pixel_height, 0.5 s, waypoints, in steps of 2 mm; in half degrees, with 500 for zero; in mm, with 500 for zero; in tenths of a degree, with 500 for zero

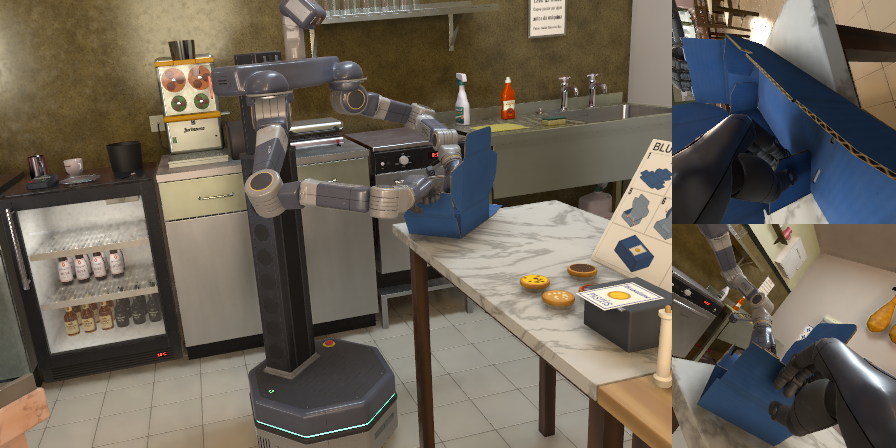R 189 401 1504, 38 71 60, 38 -71 60, 12, tips 15 32 124, 21 61 126, 5 57 123, -12 62 121, -27 64 109. L 362 471 1723, 59 73 -35, 62 -13 78, 0, tips 17 -41 124, 21 -55 127, 4 -49 123, -12 -44 120, -27 -50 109. Base. Camera 1335, -2 28 96, 100 8 0

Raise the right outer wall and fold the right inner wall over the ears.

R429209453487499508533t500485500i500515500m499533502r500517500l500515500 L469206429502501502500t504463478i498525488m501505497r500501500l500500500 B500500500
